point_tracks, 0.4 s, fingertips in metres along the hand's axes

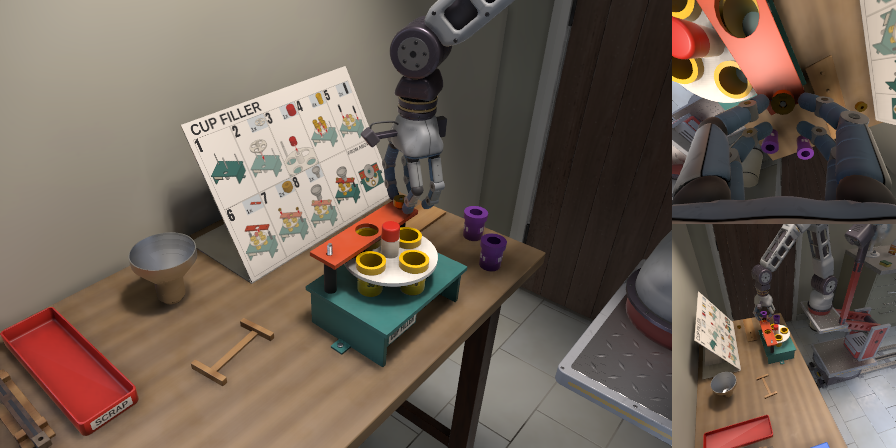R 126 -46 973, 1 84 55, -38 -50 78, 31, tips 18 -24 147, 18 24 147, -18 23 147, -18 -23 146. Base. Camera 657, -1 -84 -55
0: (414.4, 129.7, 0.908)
1: (416.9, 202.8, 0.954)
2: (402.3, 188.6, 0.993)
3 thumb: (0.018, -0.024, 0.147)
4 index: (0.018, 0.024, 0.147)
5 middle: (-0.018, 0.023, 0.147)
6 ring: (-0.018, -0.023, 0.146)
base: (0.000, 0.000, 0.000)

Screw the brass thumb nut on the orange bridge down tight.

0: (405.3, 127.0, 0.916)
1: (416.2, 194.0, 0.977)
2: (386.3, 191.0, 0.987)
